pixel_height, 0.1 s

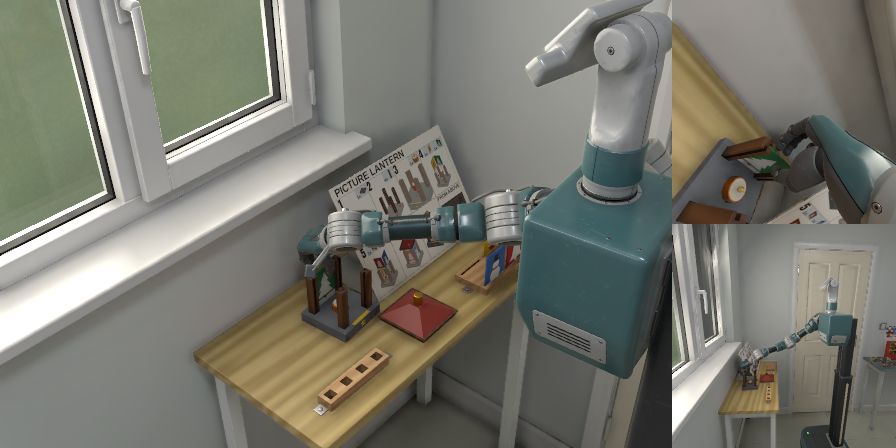R -81 1070 1377, 16 94 31, -77 -8 63, 22, tips 15 28 124, 24 65 126, 7 65 125, -10 40 66, -21 39 59. Base. Camera 1192, -3 57 82, 100 5 0

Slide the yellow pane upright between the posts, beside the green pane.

R325256149500500500501t500500500i500500500m500500500r500500500l500500500
